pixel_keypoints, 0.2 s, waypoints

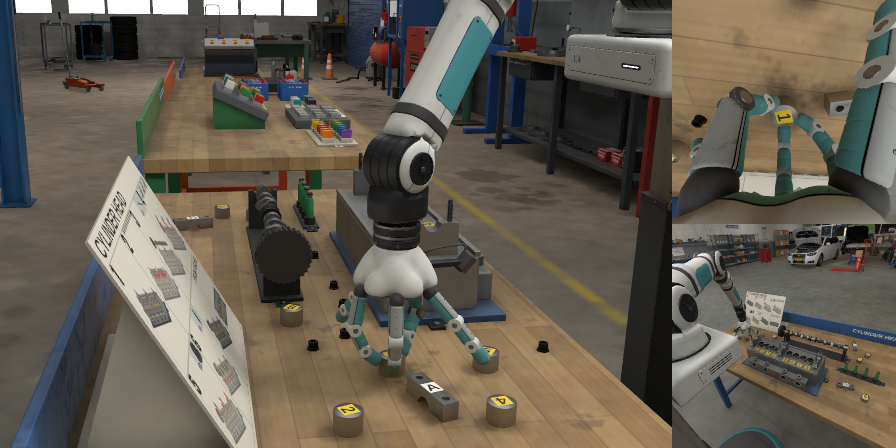R 75 169 1046, -1 97 26, -61 20 -77, 30, tips 0 -22 146, 111 -36 131, 14 19 146, -14 19 146, -111 -36 131. Base. Camera 466, 1 -96 -26

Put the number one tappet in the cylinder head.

R558553498563677493548690504t500517491i494502505m491487492r510487492l506502505
